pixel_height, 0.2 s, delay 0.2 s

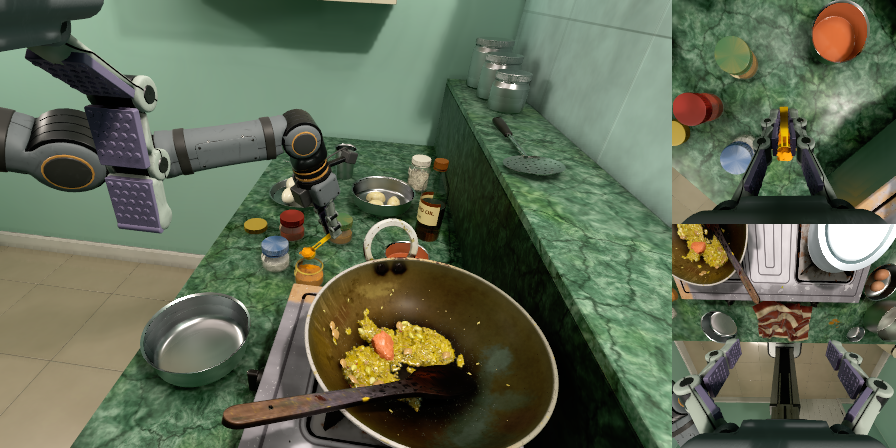R -98 107 100, 0 100 0, -13 0 -99, 106. L 9 427 650, 27 94 21, 64 -1 -76, 10. Camera 543, 2 54 84, 100 -4 0

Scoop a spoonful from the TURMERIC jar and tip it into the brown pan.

R058311436500500500501 L333218163494485500490
